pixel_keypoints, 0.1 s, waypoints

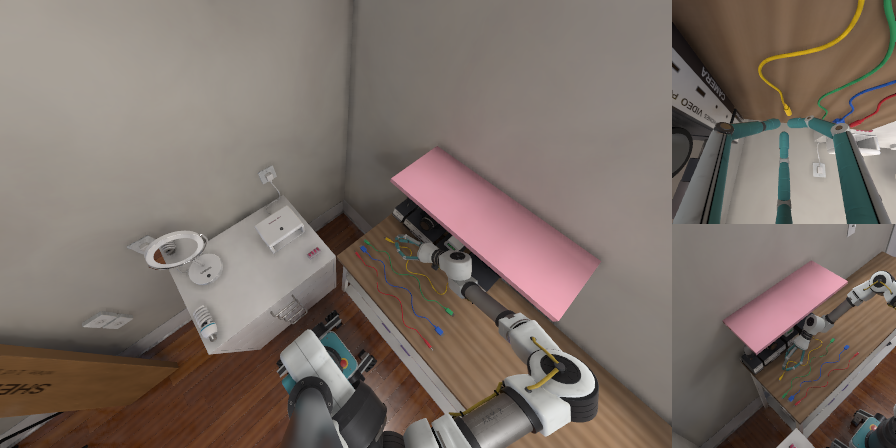R 285 78 1018, -46 -21 86, -89 18 -43, 14, tips 0 -13 199, 11 6 199, -11 7 200. Base. Camera 1758, -1 -47 -88

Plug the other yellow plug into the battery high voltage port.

R579531510561520508555523507t500500501i500500500m500500500 B500500500
